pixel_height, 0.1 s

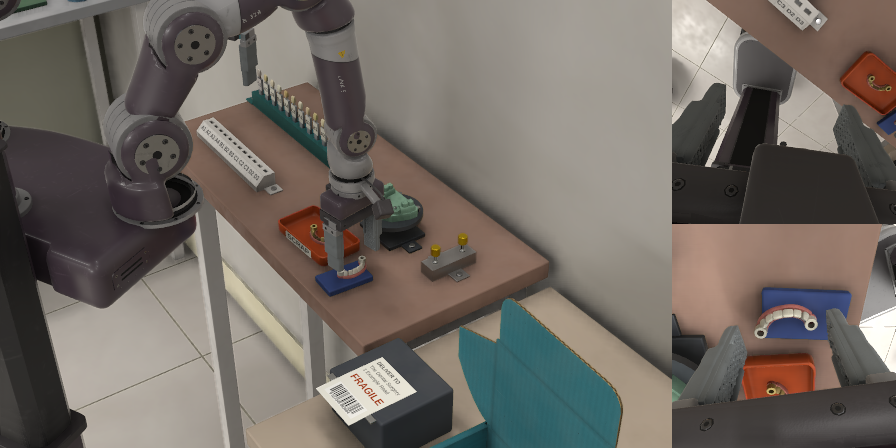R -9 1008 1348, 0 100 0, -74 0 -67, 68. L -220 808 1603, 0 100 0, 86 0 -50, 94. Base. Camera 1061, -2 58 82, 100 4 0

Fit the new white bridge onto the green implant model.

R353258038500499500500 L223069254 B500500500
